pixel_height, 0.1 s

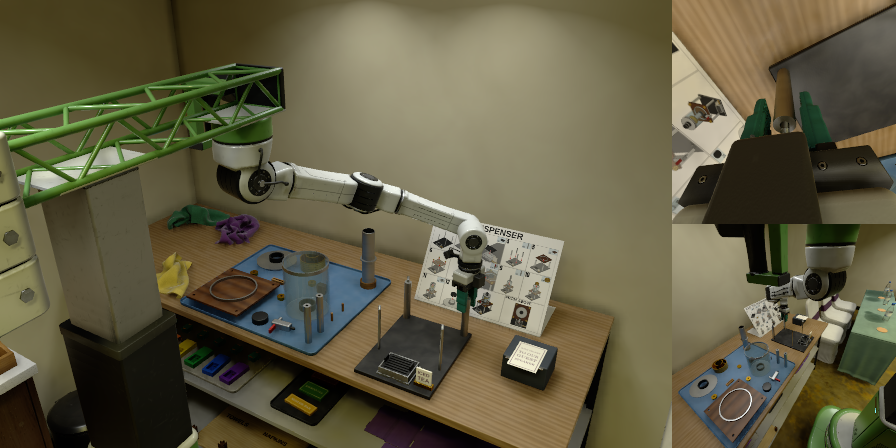R 368 950 1464, 0 100 0, -73 0 -69, 36. Base. Camera 1073, -1 42 91, 100 2 0

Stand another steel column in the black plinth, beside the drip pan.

R465302129500500500500 B500500500
